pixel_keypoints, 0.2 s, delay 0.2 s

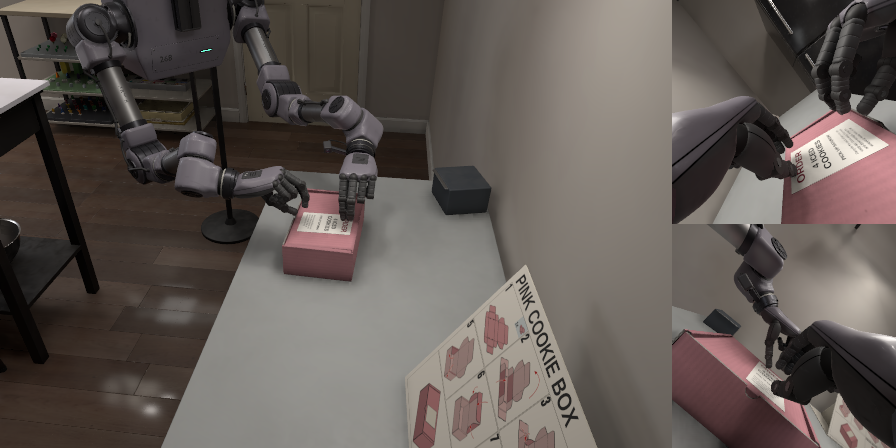R -82 -41 1122, 69 64 35, 72 -61 -33, 17, tips 15 31 125, 22 62 126, 5 63 126, -11 40 66, -27 37 59. L 23 -21 1110, -8 100 6, 10 -5 99, 20, tips 10 -23 127, 21 -58 125, 5 -57 125, -11 -40 66, -27 -38 60. Base. Camera 1506, 2 -83 -56

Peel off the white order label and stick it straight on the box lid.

R441401479474466483482458488t501507499i500494499m500494499r500500500l500500499 L517382531514463527512464535t504490498i500500500m500500500r500500500l500500500 B500500500
